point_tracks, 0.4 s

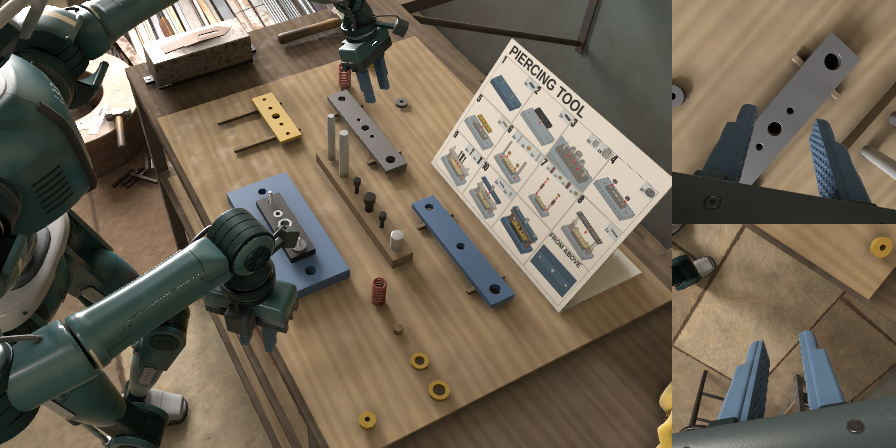R -106 156 965, 1 65 76, 95 24 -22, 25. L 83 -273 1439, 27 75 60, -57 63 -53, 42. Base. Camera 1065, -1 -65 -76
0: (247.9, 285.8, 0.874)
1: (242.2, 332.8, 0.970)
2: (272.4, 341.7, 0.960)
10: (361.4, 35.4, 1.367)
11: (367.5, 97.3, 1.423)
12: (383.9, 81.1, 1.456)
base: (0.000, 0.000, 0.000)

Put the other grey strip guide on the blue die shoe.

0: (247.9, 285.7, 0.874)
1: (242.2, 332.7, 0.970)
2: (272.4, 341.6, 0.960)
10: (368.9, 35.8, 1.432)
11: (392.5, 88.2, 1.492)
12: (392.1, 69.9, 1.533)
